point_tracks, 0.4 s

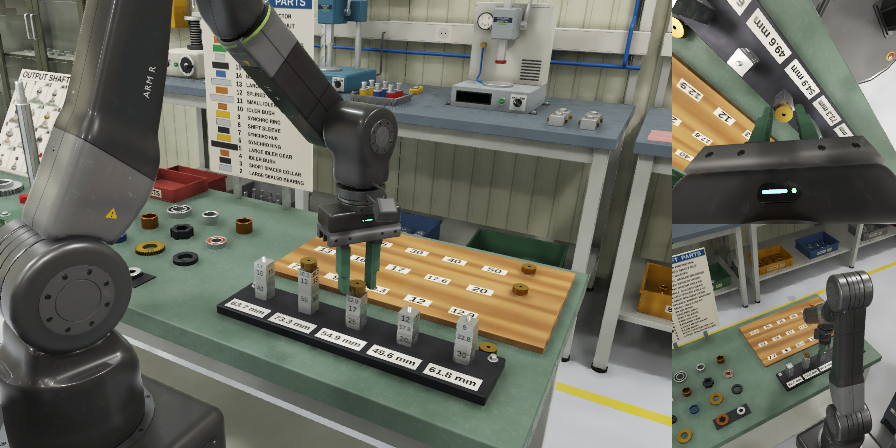R 31 86 851, -2 93 36, -91 13 -38, 32. Base. Camera 468, 2 -93 -37
0: (359.0, 204.4, 0.808)
1: (371.9, 278.0, 0.862)
2: (340.0, 284.0, 0.841)
base: (0.000, 0.000, 0.000)

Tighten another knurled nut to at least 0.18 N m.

0: (359.2, 204.5, 0.808)
1: (359.7, 273.4, 0.876)
2: (352.6, 289.1, 0.828)
